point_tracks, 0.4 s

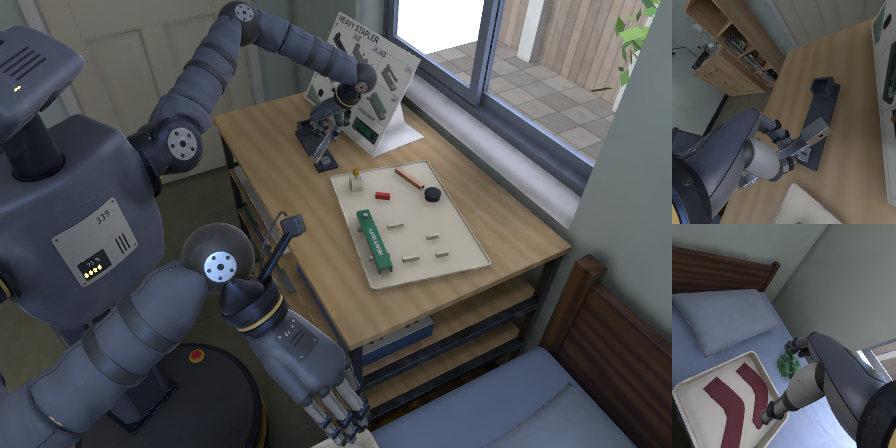R -19 205 614, 3 72 69, 84 36 -41, 96, tips 15 -12 123, 21 106 124, 4 106 125, -13 107 122, -28 104 102. L -22 -244 1385, 3 73 68, 93 23 -29, 15, tips 16 -29 124, 24 -59 125, 7 -59 126, -10 -42 56, -22 -41 51. Base. Camera 880, -3 -73 -69
0: (313.7, 334.3, 0.532)
1: (281.9, 367.8, 0.638)
2: (360.2, 414.7, 0.590)
3: (0.015, -0.012, 0.123)
4: (0.021, 0.106, 0.124)
5: (0.004, 0.106, 0.125)
6: (-0.013, 0.107, 0.122)
7: (-0.028, 0.104, 0.102)
10: (325.2, 95.4, 1.303)
11: (332.8, 135.8, 1.380)
12: (321.2, 133.6, 1.390)
13: (0.016, -0.029, 0.124)
14: (0.024, -0.059, 0.125)
15: (0.007, -0.059, 0.126)
16: (-0.010, -0.042, 0.056)
17: (-0.022, -0.041, 0.051)
base: (0.000, 0.000, 0.000)

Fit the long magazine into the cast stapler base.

0: (313.8, 334.4, 0.532)
1: (281.9, 367.9, 0.638)
2: (360.2, 414.8, 0.590)
10: (312.5, 87.7, 1.359)
11: (318.4, 125.4, 1.443)
12: (311.4, 126.0, 1.441)
13: (0.017, -0.049, 0.119)
14: (0.022, -0.051, 0.122)
15: (0.006, -0.048, 0.121)
17: (-0.021, -0.041, 0.052)
